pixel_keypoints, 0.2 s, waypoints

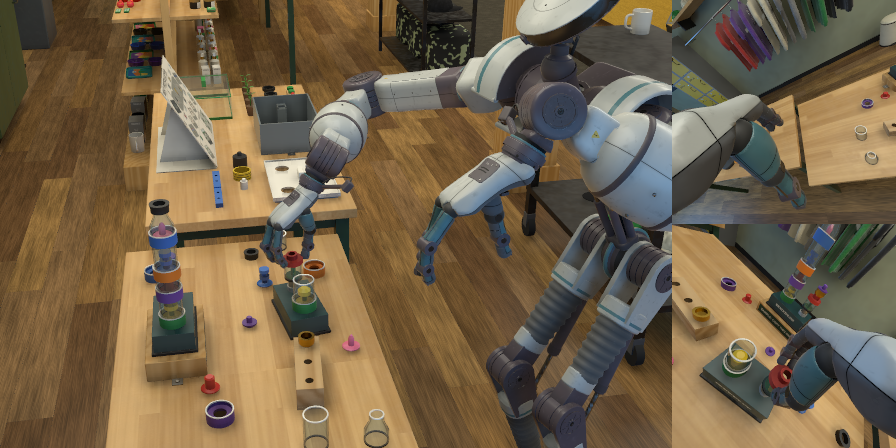R -106 76 2014, 3 89 45, -88 23 -42, 43, tips 22 24 153, 34 86 154, 9 88 154. L 194 51 1267, 0 89 45, 90 -20 39, 119, tips 22 14 152, 30 -130 154, 6 -130 154. Base. Camera 1123, -1 -89 -45

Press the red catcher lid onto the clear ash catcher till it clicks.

R453482501464545500446553503t501508499i500496499m500496499 L632440500 B500500500
